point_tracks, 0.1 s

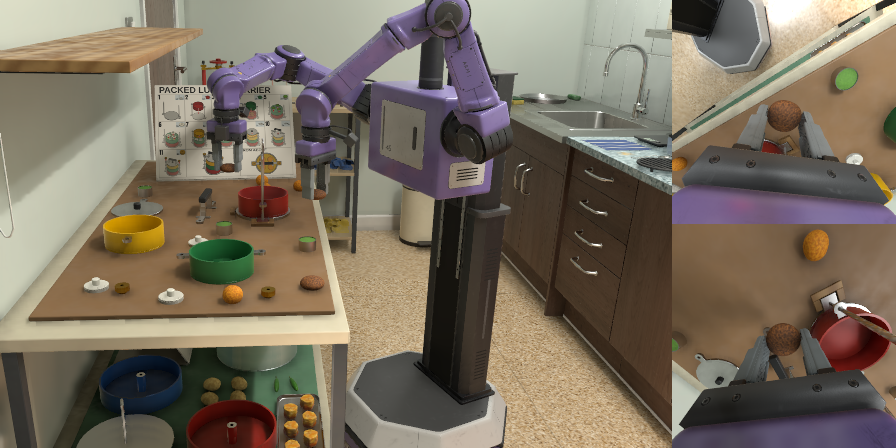R -287 -153 1707, -2 94 33, 98 9 -18, 45. L -49 -77 1505, -3 94 33, -58 26 -77, 45. Base. Camera 536, 2 -94 -33
0: (225.6, 120.2, 1.668)
1: (215.4, 164.3, 1.713)
2: (238.7, 166.1, 1.702)
10: (315.0, 139.6, 1.465)
11: (305.7, 193.2, 1.480)
12: (322.5, 187.2, 1.530)
base: (0.000, 0.000, 0.000)

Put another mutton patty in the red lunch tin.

0: (225.9, 120.0, 1.669)
1: (215.8, 164.1, 1.714)
2: (238.8, 165.9, 1.703)
10: (315.0, 139.5, 1.466)
11: (305.7, 193.1, 1.481)
12: (322.4, 187.2, 1.530)
base: (0.000, 0.000, -0.088)
